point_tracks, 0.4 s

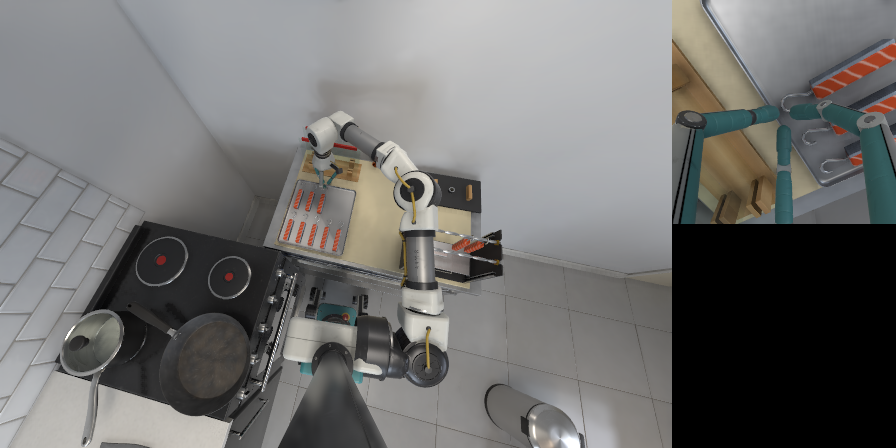R -46 -178 982, 0 36 93, -96 27 -10, 13, tips 0 -12 199, 12 7 199, -12 7 199. Camera 915, 0 -36 -93
0: (323.0, 165.8, 0.870)
1: (328.1, 181.3, 0.983)
2: (320.8, 183.2, 0.980)
3: (0.000, -0.012, 0.199)
4: (0.012, 0.007, 0.199)
5: (-0.012, 0.007, 0.199)

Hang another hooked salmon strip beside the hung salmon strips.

0: (323.7, 171.2, 0.900)
1: (328.5, 185.5, 1.014)
2: (321.4, 187.4, 1.010)
4: (0.012, 0.008, 0.200)
5: (-0.011, 0.006, 0.199)
